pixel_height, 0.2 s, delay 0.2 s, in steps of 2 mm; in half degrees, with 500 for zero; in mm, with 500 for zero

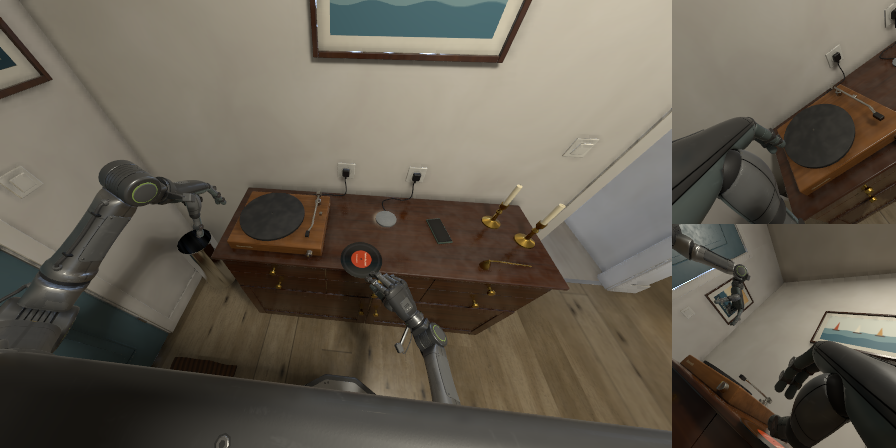R 130 754 364, -57 39 72, -27 -92 29, 31, tips 18 32 148, 28 80 149, 7 80 149, -11 48 79, -25 46 71. L -391 514 475, 0 100 0, -10 0 -100, 114, tips 18 13 147, 28 -124 148, 8 -124 149, -12 -47 79, -26 -46 71. Camera 1611, 0 76 65, 100 0 0

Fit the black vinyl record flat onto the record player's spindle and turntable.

R373286404515523515500t500500500i500500500r500500500l500500500 L209215548500500500500t500500500i500500500m499500500l500500500
